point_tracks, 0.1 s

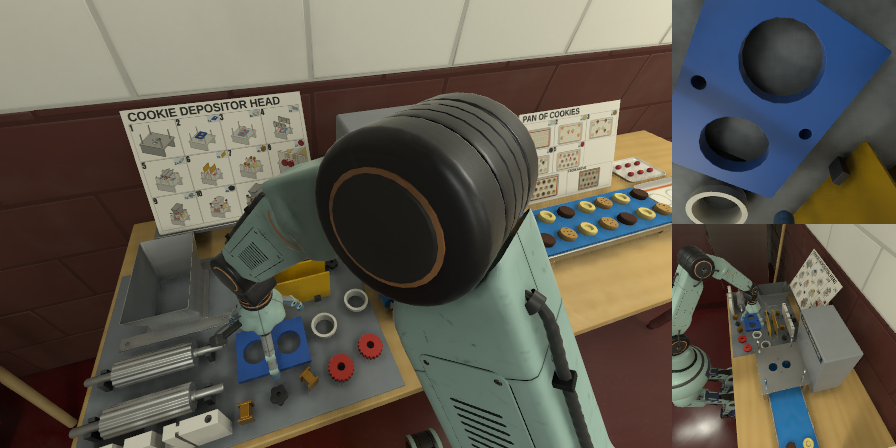R -145 238 627, 0 71 71, -29 -68 68, 142, tips 0 -87 144, 75 43 144, -75 43 144. Base. Camera 1437, 0 -71 -70
0: (258.5, 304.3, 0.543)
1: (274.1, 370.3, 0.573)
2: (264.2, 300.4, 0.682)
3: (0.000, -0.087, 0.144)
4: (0.075, 0.043, 0.144)
5: (-0.075, 0.043, 0.144)
base: (0.000, 0.000, 0.000)

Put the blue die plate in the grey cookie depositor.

0: (259.6, 307.5, 0.551)
1: (275.0, 372.3, 0.581)
2: (265.1, 303.0, 0.691)
3: (0.000, -0.087, 0.143)
4: (0.075, 0.043, 0.143)
